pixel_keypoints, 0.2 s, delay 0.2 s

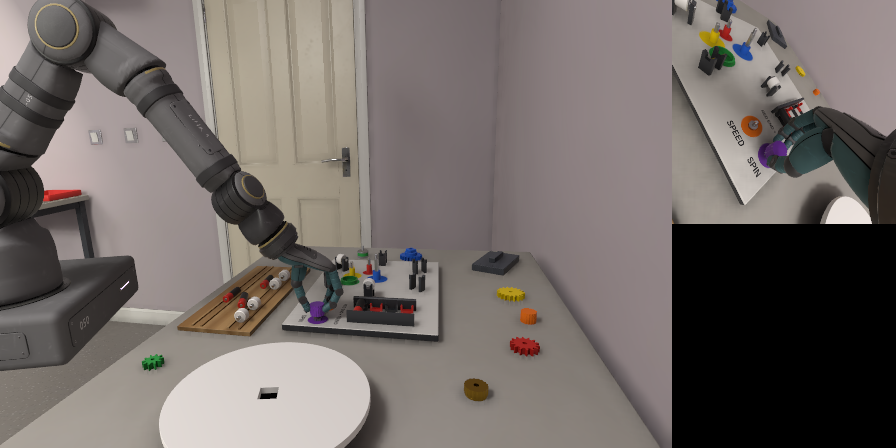R -32 133 686, 5 97 23, 99 -7 10, 16, tips 13 24 104, 20 53 105, 5 53 105. Base. Camera 319, -5 -97 -22

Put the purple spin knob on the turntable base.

R476515503473620504486618502t502515496i498491497m500493497
